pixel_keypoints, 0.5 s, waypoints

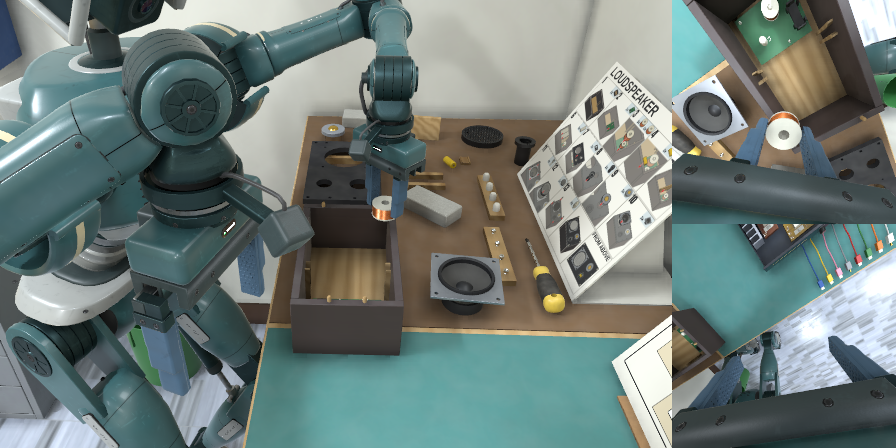R -100 85 486, 0 82 57, -38 53 -76, 110. L 79 -34 934, 0 82 58, -69 -42 59, 42. Base. Camera 656, 0 -82 -57

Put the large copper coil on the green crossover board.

R362471499418580500335735500 L534410388518507395544530397 B500500500
